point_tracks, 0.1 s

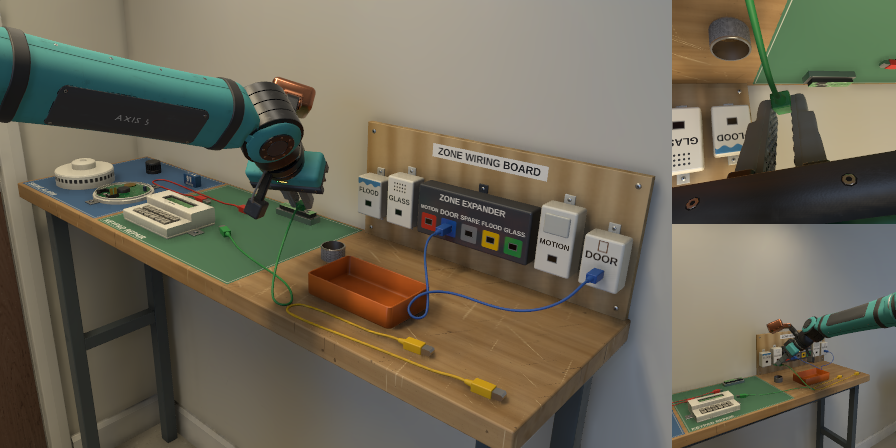R -56 -39 1045, 17 42 89, -97 -10 23, 13. Camera 447, 1 -93 -36
0: (282.5, 161.5, 0.938)
1: (310.2, 199.7, 1.042)
2: (290.5, 197.8, 1.049)

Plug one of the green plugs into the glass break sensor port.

0: (314.8, 163.7, 0.940)
1: (350.7, 201.5, 1.034)
2: (339.8, 199.3, 1.044)
